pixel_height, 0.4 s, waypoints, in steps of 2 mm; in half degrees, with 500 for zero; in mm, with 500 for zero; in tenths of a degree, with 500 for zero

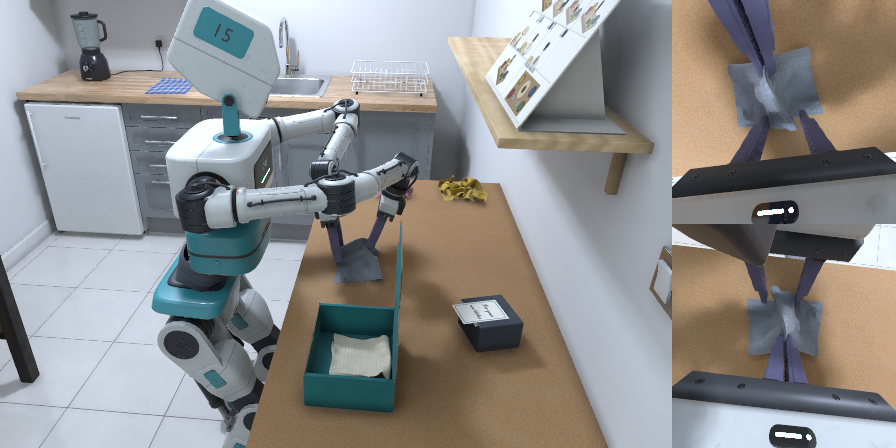R 106 790 1377, -31 95 4, 15 1 99, 4. L 12 820 1374, 17 98 -2, -10 0 -100, 57. Base. Camera 1673, 0 47 88, 100 0 0

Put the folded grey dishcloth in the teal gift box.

R370242442500500500497 L338251427500500500492 B500500500
